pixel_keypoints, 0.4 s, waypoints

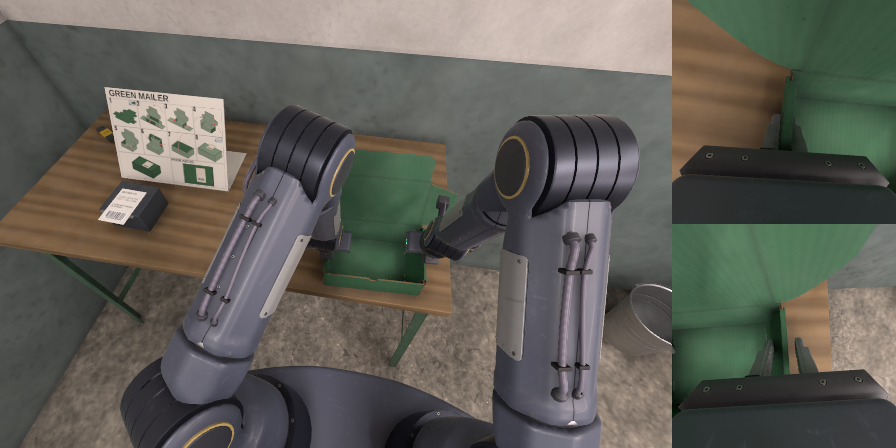R 218 58 837, 4 14 99, 99 10 -6, 30. L -15 56 897, 5 17 98, 99 9 -7, 10. Base. Head 10 54. Camera 1583, 0 -59 -81

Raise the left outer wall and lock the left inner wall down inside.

R637502414594521409622531424 L490528513502535512484533513 B500500500
